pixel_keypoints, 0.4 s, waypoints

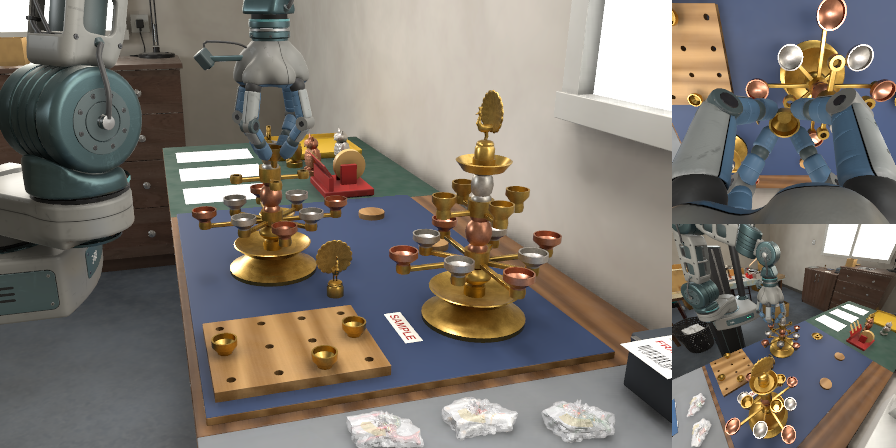R -96 -119 998, 0 94 33, 49 -29 82, 26, tips 0 -22 156, 23 0 156, 0 23 156, -22 0 156. Base. Camera 460, 0 -94 -33

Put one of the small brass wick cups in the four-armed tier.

R435263508433384514443378502t500506498i492500497m500490495r510500496 B500500500
